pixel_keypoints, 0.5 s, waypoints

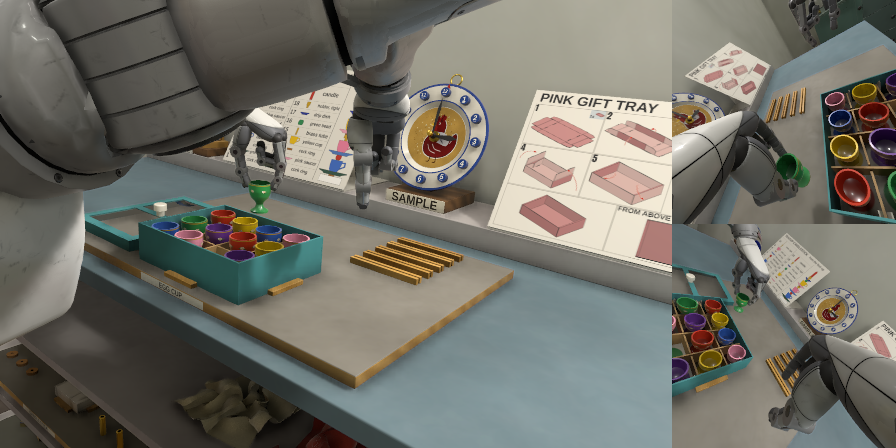R 37 -44 732, -7 96 29, 14 -28 95, 29, tips 13 19 134, 16 82 136, 7 47 80, -11 44 71. L -138 -78 992, -7 95 29, -99 -11 12, 20, tips 14 -25 134, 16 -76 135, 7 -47 74, -11 -43 65. Camera 349, 7 -95 -29

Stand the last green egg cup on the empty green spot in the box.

R534316500524456503528445497t500499500i500500500m500500500r500500499 L408311382398422385413424387t501486497i501513497m500499494r500498495
